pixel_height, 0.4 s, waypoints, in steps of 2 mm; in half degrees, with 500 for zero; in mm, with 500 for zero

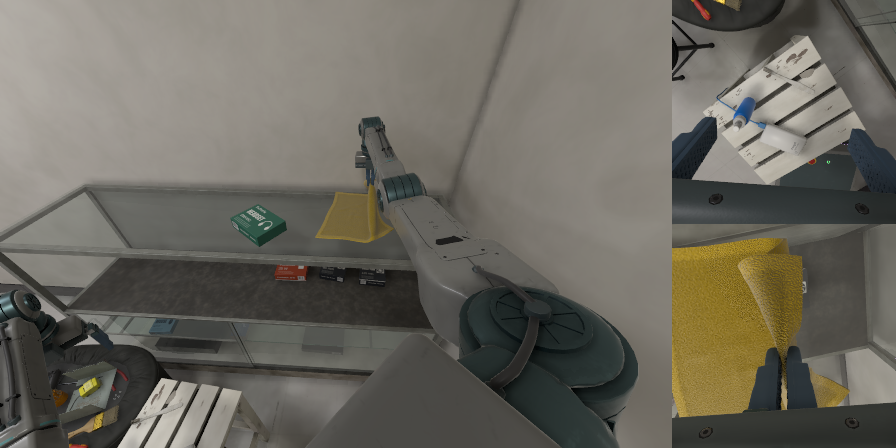R 137 465 847, 9 100 1, 98 -9 -16, 4. L -625 627 251, 0 100 0, 75 0 67, 110. Camera 1617, 0 62 78, 100 0 0

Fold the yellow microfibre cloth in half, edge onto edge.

R353185563516501494496 L077360495500500500500
